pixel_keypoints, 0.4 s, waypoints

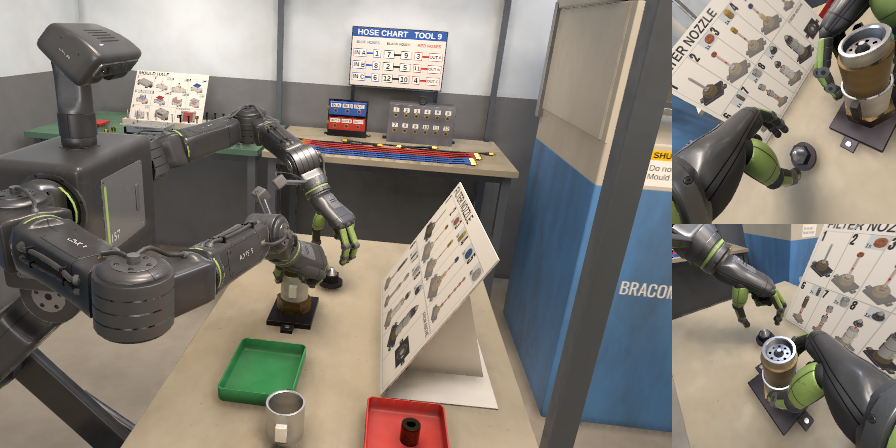R -81 106 1095, -28 57 77, 91 -9 40, 53, tips 15 11 124, 24 79 125, 6 79 125, -10 43 56, -22 42 51. L -11 68 1222, -6 94 34, -81 -24 53, 59, tips 15 -10 124, 24 -84 125, 6 -84 125, -10 -40 66, -21 -39 60. Base. Camera 572, 6 -94 -35

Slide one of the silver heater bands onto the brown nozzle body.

R475516495439569492480560499t500493500i500510500m500509500r500498504l501498505 L497469500482536499507549502t500500500i500500500m500500500r500500500l500500500 B500500500
